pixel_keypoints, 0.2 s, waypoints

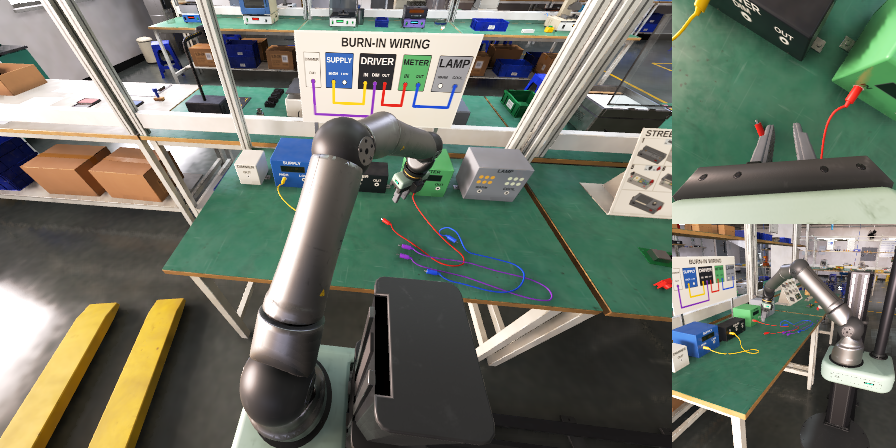R 220 -92 853, -11 51 85, 87 -37 33, 26. Base. Head -84 48. Camera 660, 0 -67 -74

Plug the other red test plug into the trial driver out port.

R568436491550476485559467492 B500500500 E501500
